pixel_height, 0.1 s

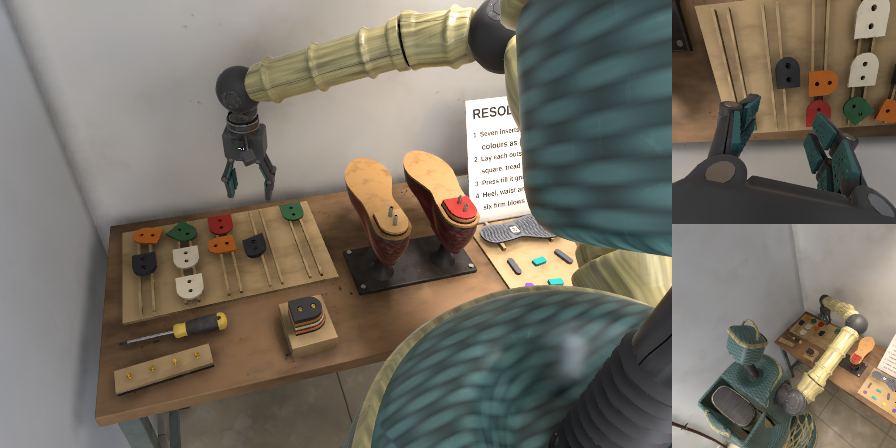R -164 673 852, 1 100 0, -100 1 6, 69. Base. Camera 822, 2 67 74, 100 -3 0

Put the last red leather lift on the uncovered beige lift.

R233193120501485500500 B500500500
